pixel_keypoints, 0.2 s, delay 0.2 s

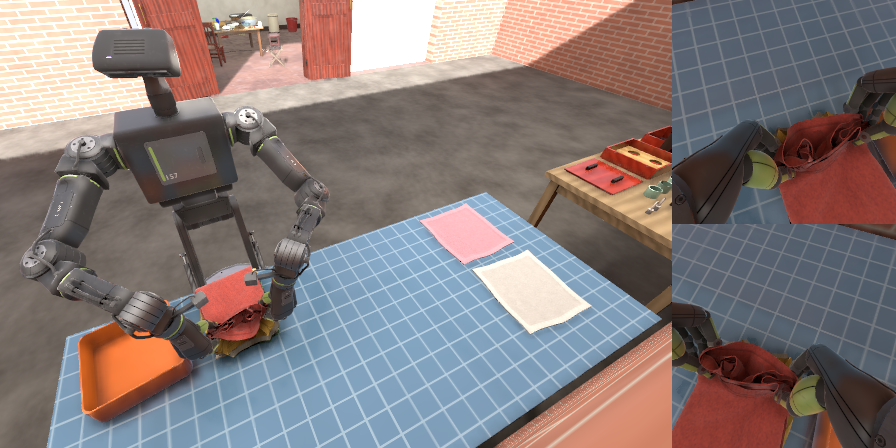R -305 272 784, 10 5 99, 37 93 -8, 3, tips 13 37 124, 16 56 126, 5 55 125, -12 50 121, -27 51 109. L -202 231 832, -64 31 70, -37 -93 7, 2, tips 14 -36 126, 21 -54 127, 2 -52 126, -13 -47 122, -28 -49 109. Base. Camera 1607, 0 -74 -68

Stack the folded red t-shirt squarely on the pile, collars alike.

R354682501381653500383662501t506532485i504481492m500493496r499500500l500500500 L448619500425623499427630500t505463483i499521490m502510494 B500500500
